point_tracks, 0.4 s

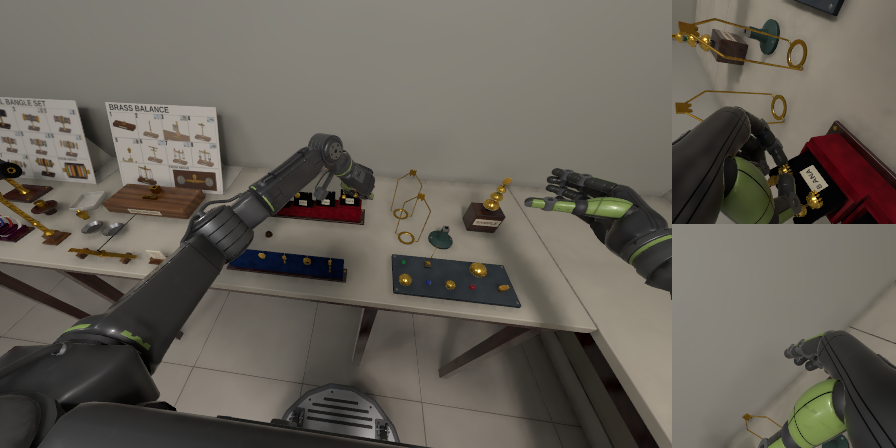R 367 -62 389, -62 -42 66, 77 -47 43, 96, tips 15 -12 123, 21 106 124, 4 106 125, -13 107 122, -28 104 102. L 65 -91 709, -3 21 98, -96 -29 3, 2, tips 18 -33 107, 19 -57 108, 6 -43 68, -10 -41 61, -22 -40 55. Base. Camera 553, 0 -68 -73
0: (654.5, 214.3, 0.309)
1: (533.1, 201.5, 0.364)
2: (557.7, 174.7, 0.414)
3: (0.015, -0.012, 0.123)
4: (0.021, 0.106, 0.124)
5: (0.004, 0.106, 0.125)
6: (-0.013, 0.107, 0.122)
7: (-0.028, 0.104, 0.102)
10: (361.1, 179.2, 0.592)
11: (352.2, 193.4, 0.710)
12: (358.8, 195.4, 0.709)
13: (0.018, -0.033, 0.107)
14: (0.019, -0.057, 0.108)
15: (0.006, -0.043, 0.068)
16: (-0.010, -0.041, 0.061)
17: (-0.022, -0.040, 0.055)
base: (0.000, 0.000, 0.000)

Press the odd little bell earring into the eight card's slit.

0: (654.4, 214.3, 0.309)
1: (532.9, 201.5, 0.364)
2: (557.6, 174.7, 0.414)
10: (361.1, 179.5, 0.592)
11: (352.4, 193.7, 0.709)
12: (358.6, 195.5, 0.709)
13: (0.018, -0.034, 0.106)
14: (0.019, -0.054, 0.106)
17: (-0.021, -0.040, 0.055)
